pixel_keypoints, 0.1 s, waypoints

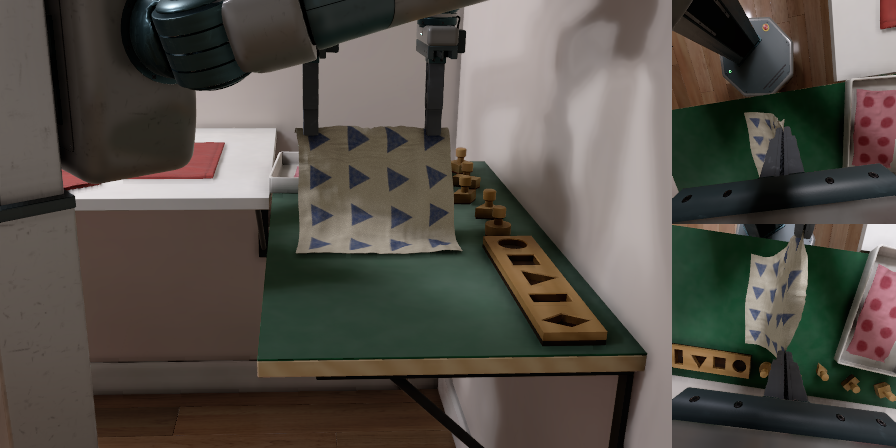R 160 -160 1336, 0 95 30, -5 -30 95, 2. L -41 -159 1326, -1 95 30, -4 -30 95, 2. Base. Camera 466, 1 -94 -33

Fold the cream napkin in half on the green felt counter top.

R599156494597270493595267497 L474155496474267497474270494 B500500500
